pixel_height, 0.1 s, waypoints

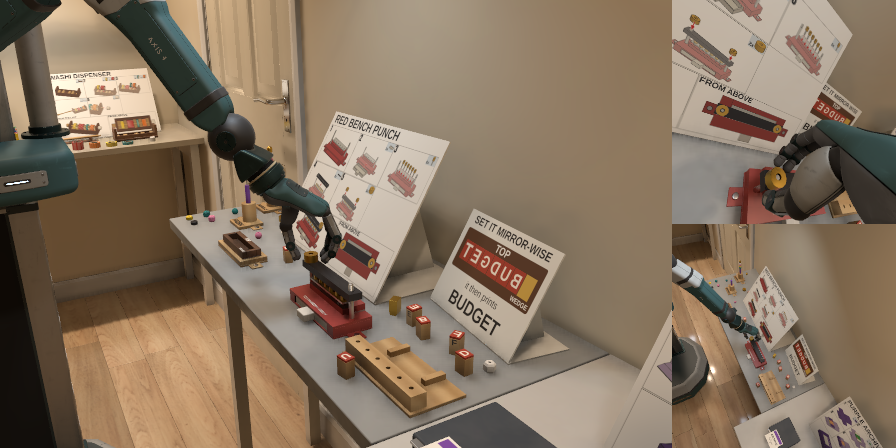R -57 390 998, 1 100 1, 99 -1 -10, 33, tips 15 24 124, 24 70 125, 6 74 127. Base. Camera 474, -1 32 95, 100 3 0

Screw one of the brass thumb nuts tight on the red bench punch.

R309252084489484500499t500501500i500500499m500501501 B500500500
